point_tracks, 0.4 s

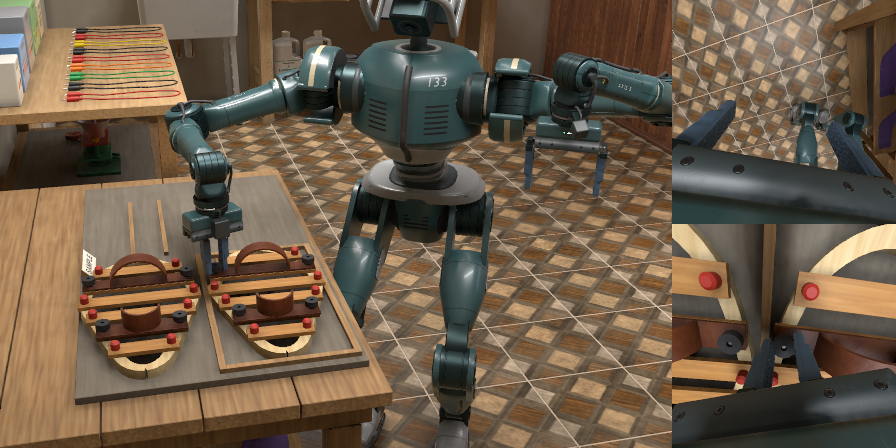R -243 84 1759, 0 92 40, 84 -22 50, 24. L 412 -71 1592, -1 91 40, -96 -12 25, 110. Base. Camera 855, 0 -91 -41
0: (211.0, 209.6, 1.712)
1: (204.7, 267.2, 1.749)
2: (224.3, 261.9, 1.770)
10: (568.5, 120.7, 1.543)
11: (524.7, 180.1, 1.608)
12: (597.8, 187.9, 1.575)
base: (0.000, 0.000, 0.000)

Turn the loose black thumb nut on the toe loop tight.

0: (210.6, 209.7, 1.711)
1: (201.2, 268.2, 1.745)
2: (227.6, 260.9, 1.774)
10: (568.5, 120.7, 1.543)
11: (524.7, 180.1, 1.608)
12: (597.8, 187.8, 1.575)
